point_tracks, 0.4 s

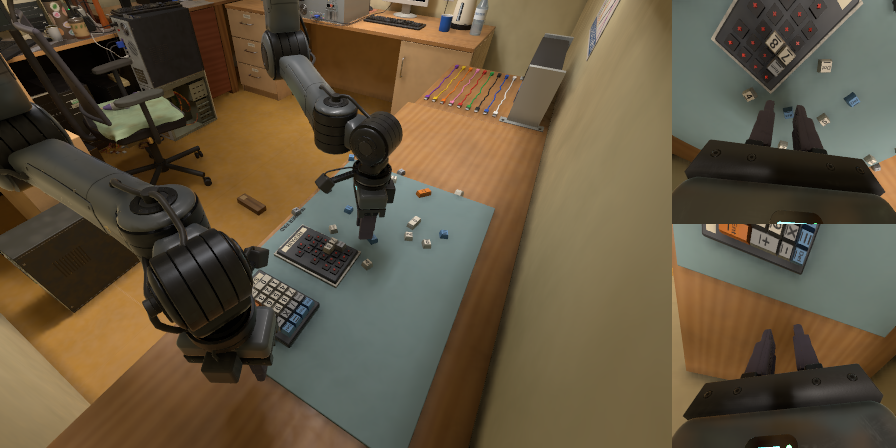R -120 193 421, -2 70 71, 100 3 -1, 28. L 60 7 656, -2 70 71, -7 -71 70, 28. Base. Camera 537, 2 -70 -71
0: (225.6, 324.1, 0.335)
1: (228.6, 365.2, 0.421)
2: (264.1, 366.5, 0.420)
10: (369.5, 180.7, 0.571)
11: (362.2, 218.3, 0.673)
12: (365.2, 234.7, 0.639)
base: (0.000, 0.000, 0.000)

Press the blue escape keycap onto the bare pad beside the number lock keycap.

0: (225.6, 324.2, 0.335)
1: (228.6, 365.3, 0.421)
2: (264.1, 366.5, 0.420)
10: (382.6, 183.1, 0.596)
11: (369.5, 219.6, 0.696)
12: (381.1, 234.0, 0.666)
